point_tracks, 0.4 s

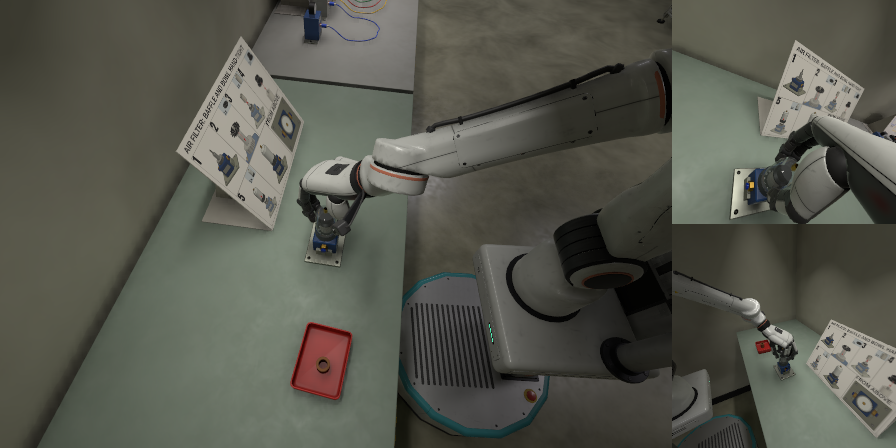R -22 -9 724, -1 54 84, -75 -56 35, 41, tips 22 34 176, 34 97 178, 9 96 178, -14 60 80, -31 60 72. Base. Camera 722, 1 -53 -85
0: (324.3, 185.2, 0.623)
1: (335.4, 226.7, 0.713)
2: (315.5, 211.6, 0.735)
3: (0.022, 0.034, 0.176)
4: (0.034, 0.097, 0.178)
5: (0.009, 0.096, 0.178)
6: (-0.014, 0.060, 0.080)
7: (-0.031, 0.060, 0.072)
base: (0.000, 0.000, 0.000)

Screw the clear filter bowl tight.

0: (323.7, 185.4, 0.622)
1: (326.5, 227.4, 0.712)
2: (323.6, 210.3, 0.736)
3: (0.023, 0.046, 0.174)
4: (0.033, 0.090, 0.177)
5: (0.009, 0.092, 0.176)
6: (-0.014, 0.061, 0.079)
